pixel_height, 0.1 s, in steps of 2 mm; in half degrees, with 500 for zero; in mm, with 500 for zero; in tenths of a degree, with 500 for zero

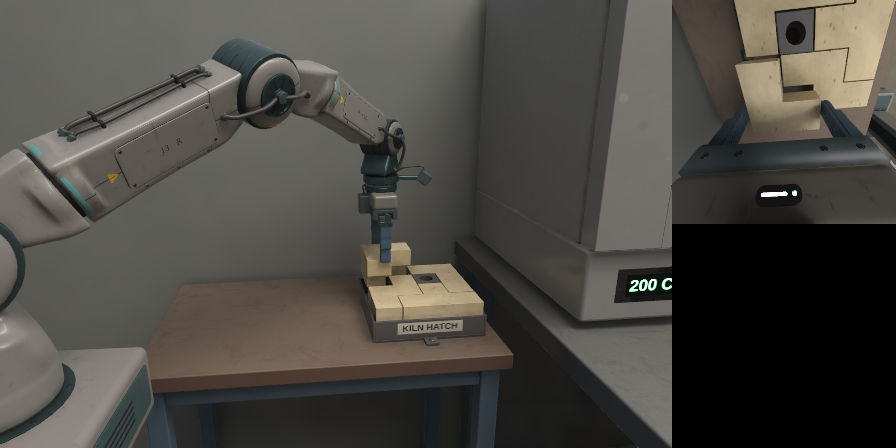R 84 319 932, 0 100 0, 8 0 -100, 98. Base. Camera 1250, -1 28 96, 100 3 0

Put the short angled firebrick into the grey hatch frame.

R380251459501500500494 B500500500
